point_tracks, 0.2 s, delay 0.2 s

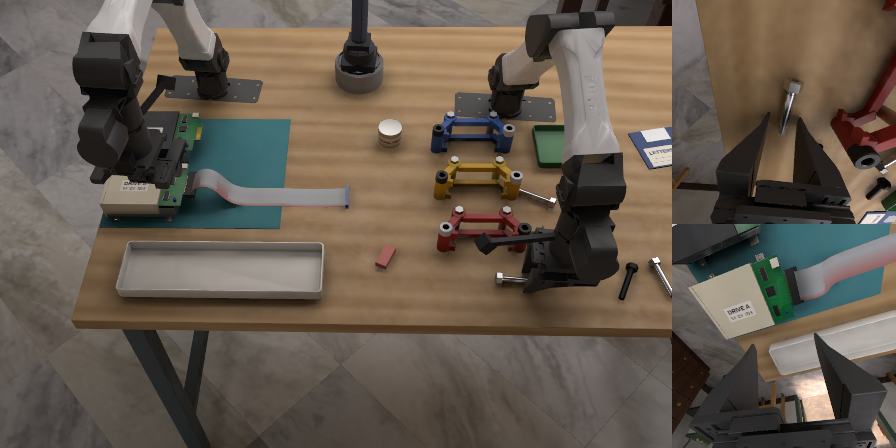R -299 -93 1188, 5 64 77, 99 8 -13, 75. L 314 90 1169, 2 60 80, 10 -79 60, 36. Camera 1007, -3 -61 -80
0: (137.1, 113.1, 1.096)
1: (128.8, 165.4, 1.194)
2: (183.2, 169.4, 1.182)
10: (541.5, 234.9, 1.073)
11: (525.2, 263.8, 1.186)
12: (527.3, 292.5, 1.152)

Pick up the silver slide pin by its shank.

0: (137.1, 113.1, 1.096)
1: (139.3, 166.2, 1.192)
2: (172.5, 168.6, 1.185)
10: (541.6, 235.6, 1.073)
11: (525.7, 273.7, 1.175)
12: (526.4, 283.9, 1.163)
